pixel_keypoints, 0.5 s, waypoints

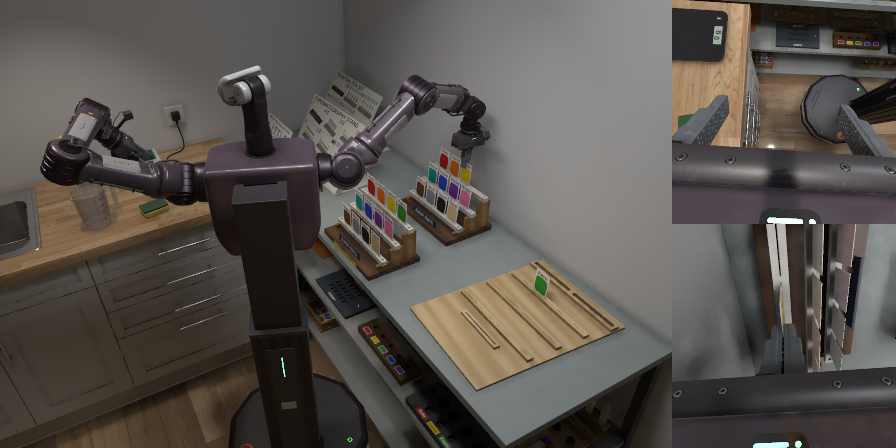R 455 -211 1942, 0 84 54, -89 25 -39, 0. L -592 -195 1753, 62 46 64, 42 50 -76, 110. Base. Camera 1162, -5 -82 -57

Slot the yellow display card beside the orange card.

R632365502631411504622413500 L282376500 B500500500
